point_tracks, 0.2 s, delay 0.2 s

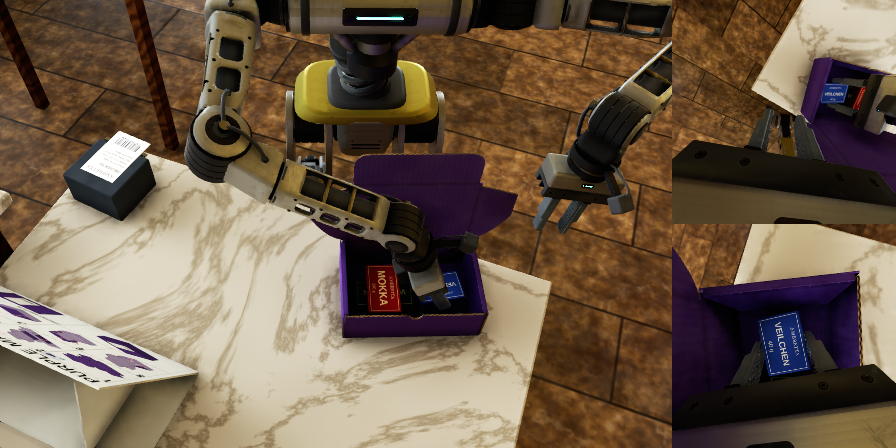R 176 109 1110, 38 50 78, 17 79 -59, 54. L 341 -2 1020, -19 66 73, -98 -12 -15, 30. Base. Camera 987, 2 -61 -80
0: (417.0, 254.3, 1.017)
1: (431.3, 268.6, 1.132)
2: (442.9, 305.0, 1.088)
10: (586.6, 166.8, 0.932)
11: (536.0, 220.0, 1.016)
12: (565.6, 223.7, 1.023)
base: (0.000, 0.000, 0.000)

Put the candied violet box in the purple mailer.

0: (415.6, 260.2, 1.030)
1: (429.1, 270.8, 1.149)
2: (442.2, 313.3, 1.097)
10: (586.8, 166.7, 0.932)
11: (536.1, 219.8, 1.016)
12: (565.8, 223.6, 1.023)
